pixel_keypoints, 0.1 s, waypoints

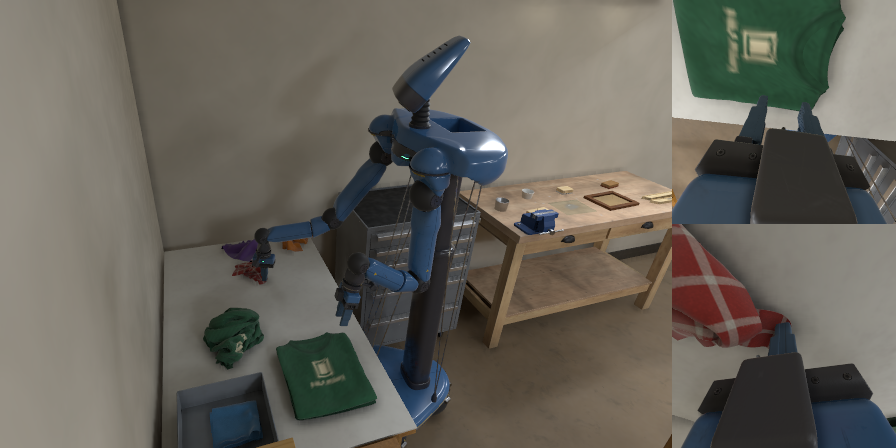R -333 251 2016, -4 88 47, 99 8 -6, 0. L 21 334 1533, -24 90 36, -25 -41 87, 45. Base. Camera 1206, 3 -88 -48

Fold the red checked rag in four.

R426547501424578501431580501 L513596500 B500499500
